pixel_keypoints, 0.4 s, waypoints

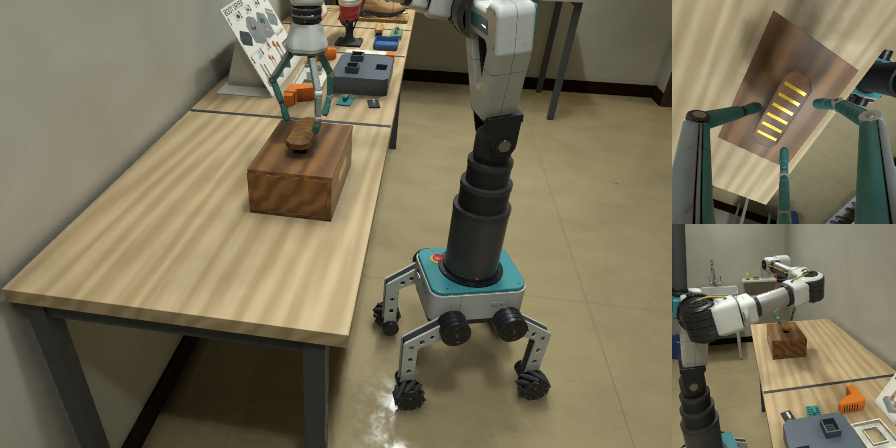R -62 -230 1177, -2 83 55, 98 12 -14, 92, tips 0 -45 199, 49 28 199, -48 28 199. Base. Camera 633, 2 -83 -55

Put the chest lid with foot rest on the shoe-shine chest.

R470239486447319486495326487t500500500i501500500m500500500 B500500499
